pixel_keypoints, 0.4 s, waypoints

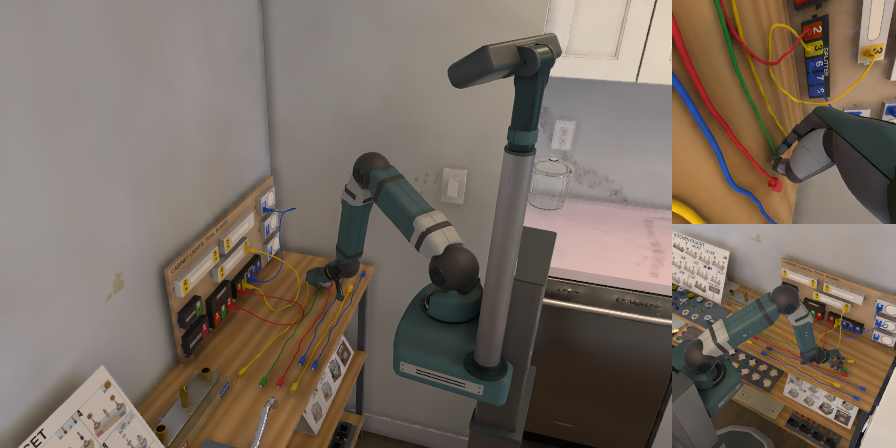R -49 209 1914, 14 44 89, -95 -18 24, 0, tips 16 38 122, 17 57 123, 6 43 72. Camera 1940, 0 -89 -47

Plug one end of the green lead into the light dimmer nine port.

R479570507490590506482587508t499489503i499509502m500501502
